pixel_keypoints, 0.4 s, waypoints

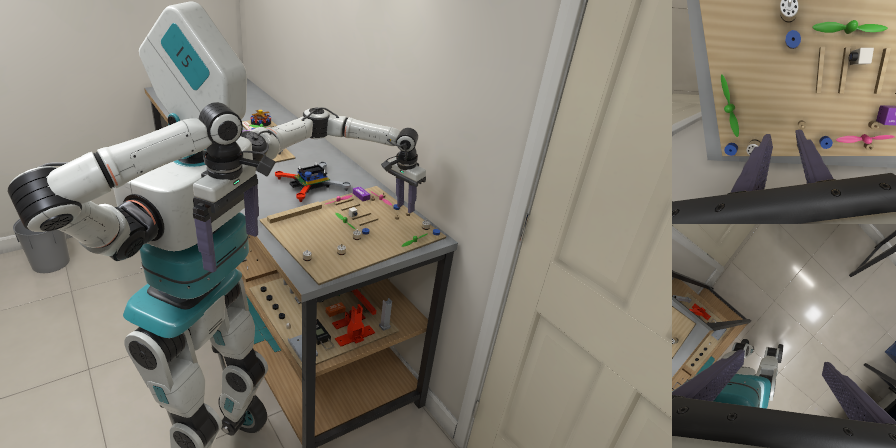R -207 44 1057, -3 84 54, -46 47 -75, 128. L 242 -63 1843, 6 79 61, -66 -43 62, 39. Base. Camera 1020, 3 -84 -54

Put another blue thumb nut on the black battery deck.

R391454500417505500372561500 L598446473594485475604498469 B500500500
